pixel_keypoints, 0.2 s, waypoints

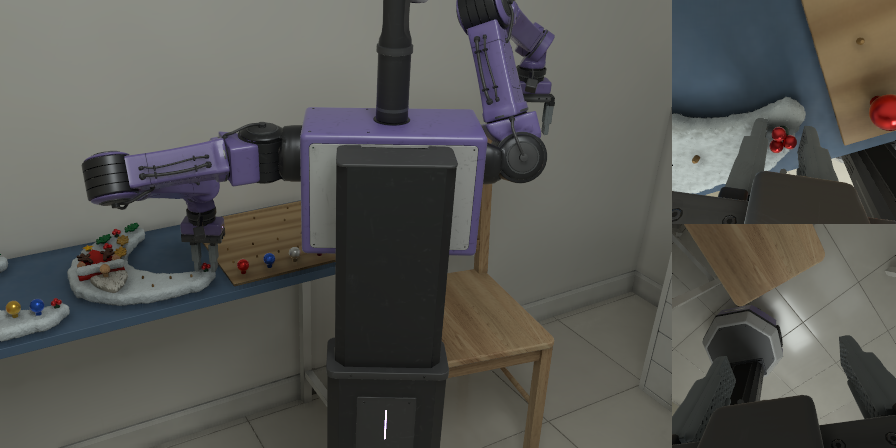R 461 -235 1780, -1 89 45, 100 2 -2, 94. L -316 100 1763, 0 90 44, 100 4 -7, 29. Base. Camera 927, 1 -89 -45

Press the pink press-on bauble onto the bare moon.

R691285500 L366493500381560500358558500 B500500500
